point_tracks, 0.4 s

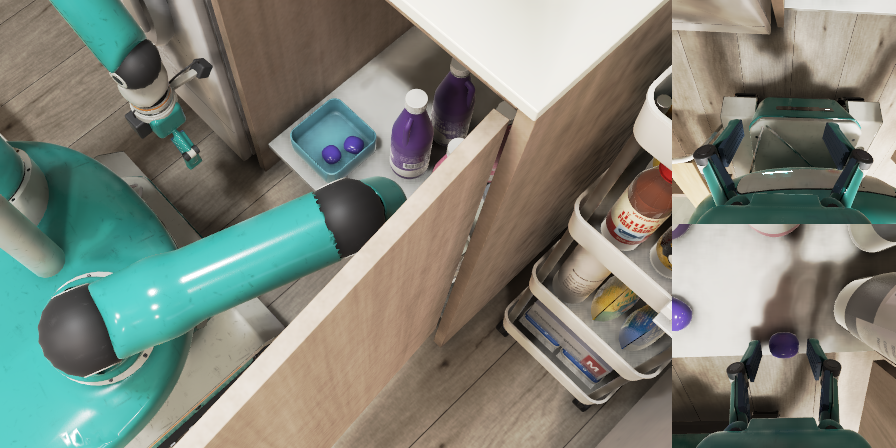R 101 45 1388, 11 30 95, 68 68 -29, 58. L -267 -135 1244, 4 37 93, 68 67 -30, 96. Camera 1432, -4 -37 -93
0: (386.9, 227.9, 1.274)
1: (375.2, 232.8, 1.399)
2: (404.7, 261.7, 1.376)
10: (154.8, 104.1, 1.133)
11: (195.3, 164.5, 1.227)
12: (152.5, 119.5, 1.262)

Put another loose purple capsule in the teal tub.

0: (386.8, 229.1, 1.279)
1: (375.2, 233.8, 1.404)
2: (404.6, 262.7, 1.381)
